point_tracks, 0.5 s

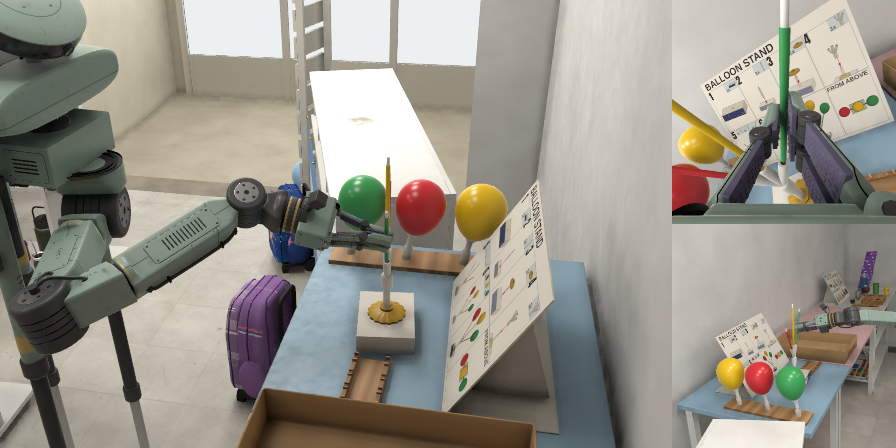R 81 25 1243, 97 25 2, -20 85 -49, 6. Base. Camera 877, -2 -87 -48
0: (314.7, 220.1, 1.240)
1: (382.7, 230.8, 1.249)
2: (380.1, 243.7, 1.236)
base: (0.000, 0.000, 0.000)

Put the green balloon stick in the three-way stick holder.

0: (315.6, 224.1, 1.251)
1: (382.7, 236.1, 1.259)
2: (380.7, 246.1, 1.249)
